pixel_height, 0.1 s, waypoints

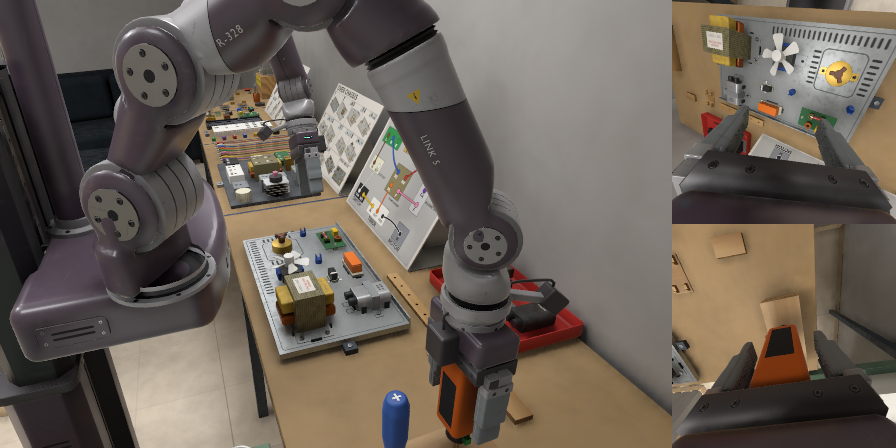R 134 434 399, -1 100 -1, 35 0 -94, 80. L -67 404 981, 13 91 -40, -29 42 86, 94. Base. Camera 568, -1 45 89, 100 3 0

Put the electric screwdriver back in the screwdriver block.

R461399135500500500499 L310188164500500500501 B500500500
